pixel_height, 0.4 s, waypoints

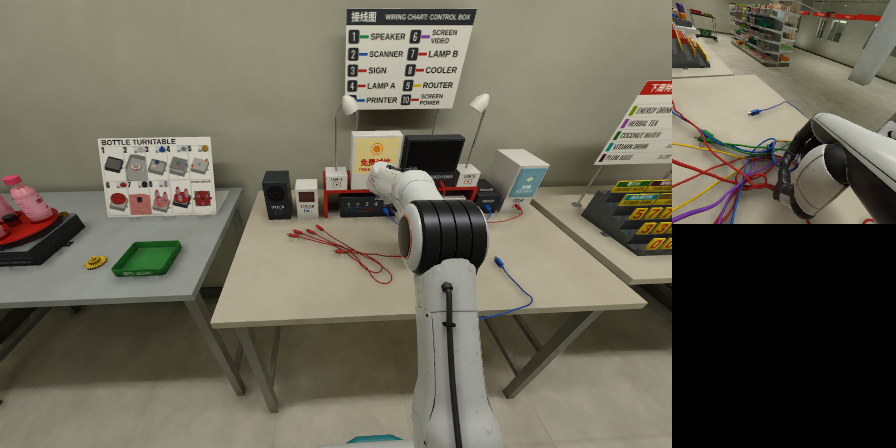R 312 578 647, 30 92 24, 62 0 -78, 0, tips 24 58 155, 27 73 157, 9 64 89, -15 61 79, -31 59 72. Base. Head -3 37. Camera 622, 0 60 80, 100 0 0

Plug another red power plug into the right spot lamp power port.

R443242070489475512500t502512493i502488494m500499500r500500500l501500500 B500500500
